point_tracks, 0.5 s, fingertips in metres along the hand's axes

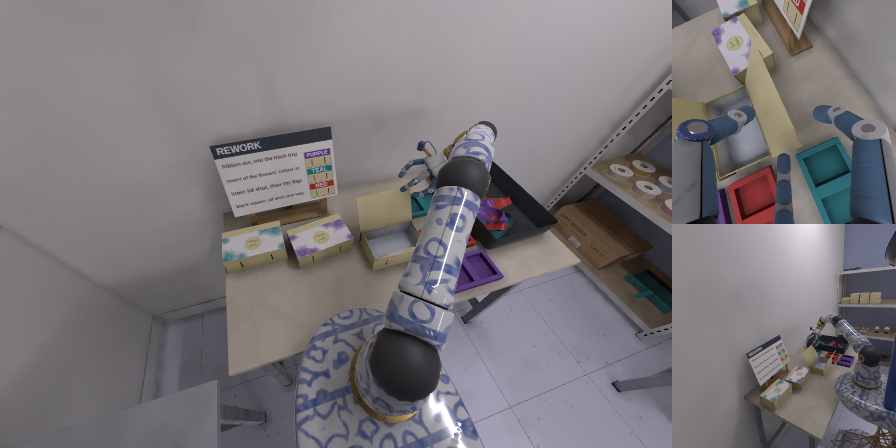R 242 -130 854, -67 48 57, 46 -32 82, 75, tips 0 -45 147, 40 23 146, -40 23 147. Base. Camera 775, 0 -62 -78
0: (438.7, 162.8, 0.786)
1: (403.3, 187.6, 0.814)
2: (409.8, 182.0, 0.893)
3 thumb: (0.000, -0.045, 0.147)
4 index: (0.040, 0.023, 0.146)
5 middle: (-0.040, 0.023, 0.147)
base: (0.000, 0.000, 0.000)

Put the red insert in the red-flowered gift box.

0: (461.3, 168.3, 0.741)
1: (430.8, 199.7, 0.801)
2: (435.1, 190.6, 0.849)
3 thumb: (0.000, -0.030, 0.144)
4 index: (0.023, 0.014, 0.143)
5 middle: (-0.022, 0.013, 0.143)
